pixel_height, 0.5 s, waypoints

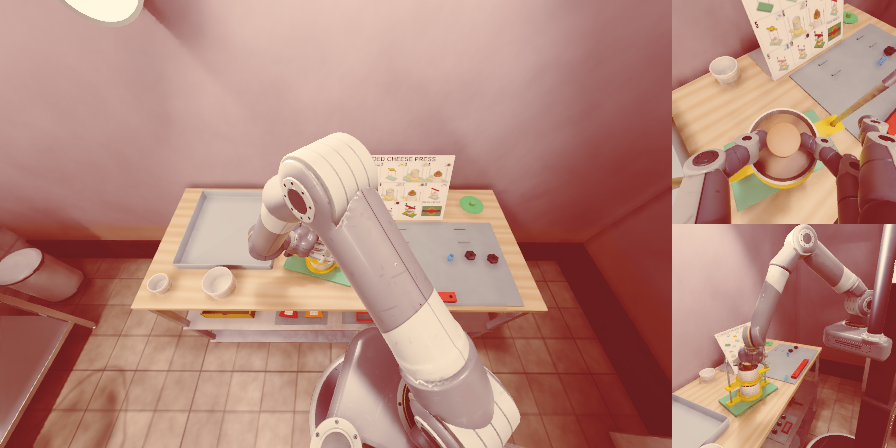R -61 779 478, 44 75 50, 74 1 -68, 38, tips 0 -32 175, 30 103 173, 0 29 177, -30 95 176. Base. Head 19 55. Camera 980, 0 82 57, 100 0 0

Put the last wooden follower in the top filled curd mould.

R318237198500500500509t500495500m500506500r500501499 B500500500
